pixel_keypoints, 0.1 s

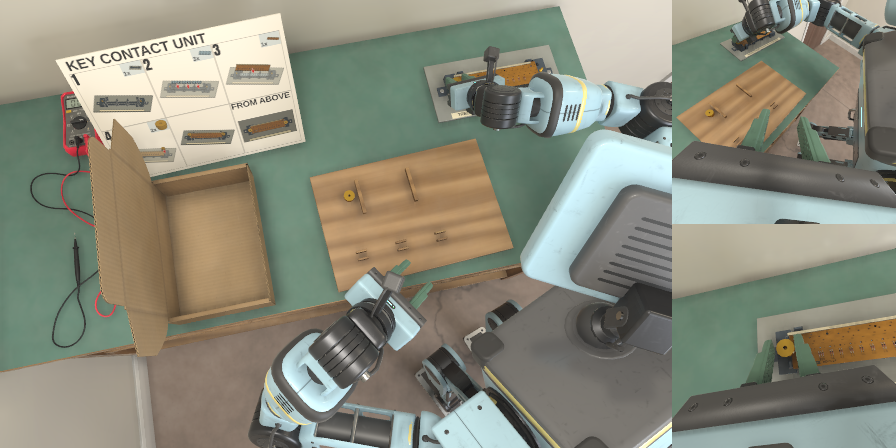R 281 -331 1113, -19 -50 85, 97 -24 7, 28. L 127 89 785, 56 -38 73, 69 70 -17, 40. Base. Camera 1049, 1 -24 -97

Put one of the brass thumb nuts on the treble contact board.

R642306500608290500631281500 L540636500 B500500500
